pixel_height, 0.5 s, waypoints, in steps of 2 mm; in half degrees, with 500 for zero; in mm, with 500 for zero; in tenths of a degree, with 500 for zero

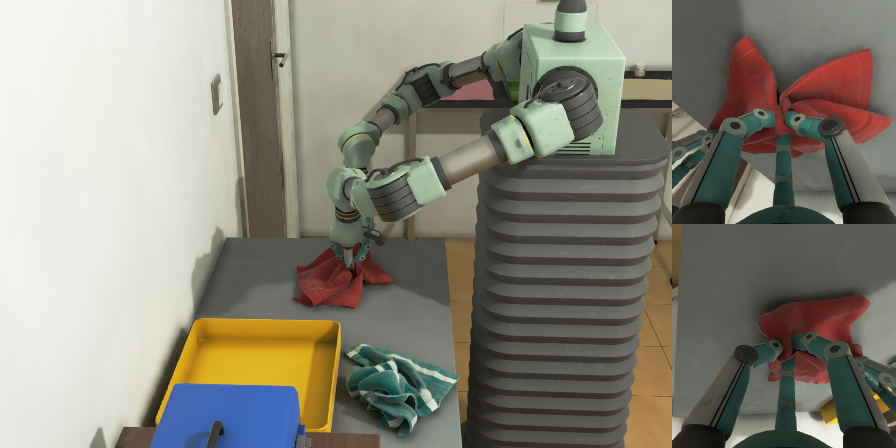R 24 1027 1969, -3 97 -24, -9 -24 -97, 5, tips 0 -2 146, 11 10 146, -9 11 145. L 10 1026 1838, 2 97 24, -10 24 -97, 5, tips 0 7 145, 9 -8 145, -10 -7 145. Base. Camera 1891, -1 45 89, 100 2 0

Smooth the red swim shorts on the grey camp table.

R365240423500500500529t500529477i468478472m530477472 L361265423500500500524t500474482i470520472m531519472 B500500500
